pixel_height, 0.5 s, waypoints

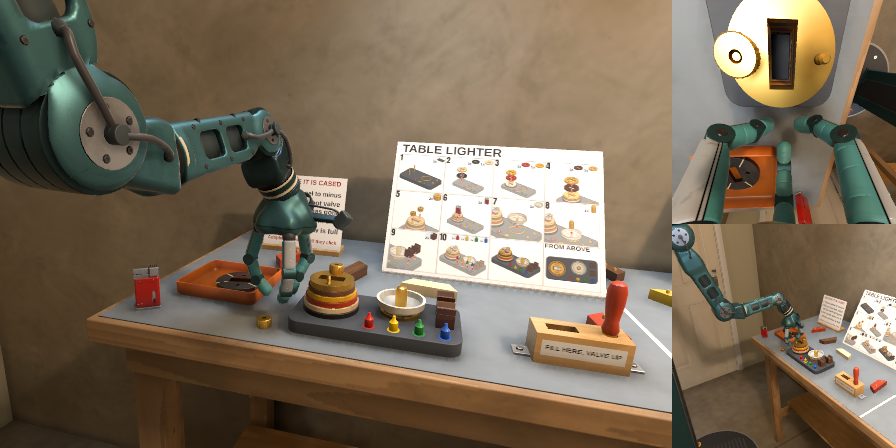R -77 256 613, -4 100 -5, -67 -6 -74, 28, tips 0 -22 152, 19 11 153, -19 11 152. Base. Camera 300, 1 24 97, 100 -4 0

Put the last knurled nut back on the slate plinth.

R280287044500500500499t500500500i499500499m501500500 B461500496
